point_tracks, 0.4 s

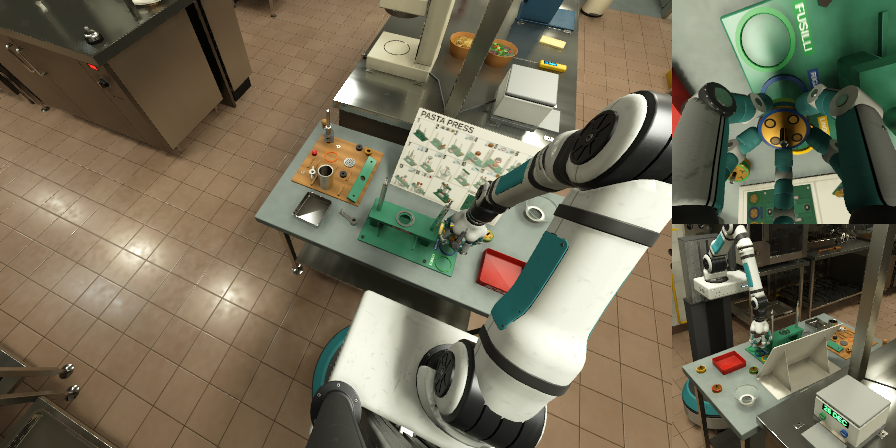R 400 53 893, 0 48 88, 8 -87 48, 43, tips 0 -30 146, 28 -9 147, 17 24 146, -17 23 146, -28 -9 146. Base. Camera 890, 0 -47 -88
0: (470.5, 221.4, 0.788)
1: (455.7, 247.3, 0.878)
2: (453.3, 230.5, 0.908)
3: (0.000, -0.030, 0.146)
4: (0.028, -0.009, 0.147)
5: (0.017, 0.024, 0.146)
6: (-0.017, 0.023, 0.146)
7: (-0.028, -0.009, 0.146)
base: (0.000, 0.000, 0.000)

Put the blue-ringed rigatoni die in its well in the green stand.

0: (469.3, 222.6, 0.794)
1: (454.5, 246.1, 0.888)
2: (452.7, 233.3, 0.911)
3: (0.000, -0.021, 0.143)
4: (0.015, -0.007, 0.142)
5: (0.011, 0.014, 0.142)
6: (-0.010, 0.013, 0.141)
7: (-0.016, -0.005, 0.141)
base: (0.000, 0.000, 0.001)
